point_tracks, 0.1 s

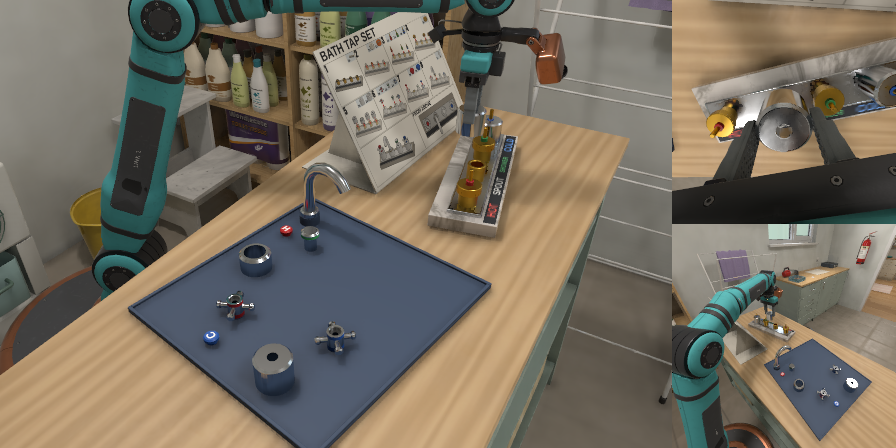R 257 -215 1137, 1 82 57, 34 -54 77, 53. Base. Camera 652, -1 -82 -58
0: (479.2, 46.8, 1.069)
1: (467.6, 117.3, 1.109)
2: (474.0, 102.1, 1.165)
base: (0.000, 0.000, 0.000)

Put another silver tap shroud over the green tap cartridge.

0: (494.4, 37.1, 1.106)
1: (483.2, 104.6, 1.151)
2: (487.9, 92.1, 1.200)
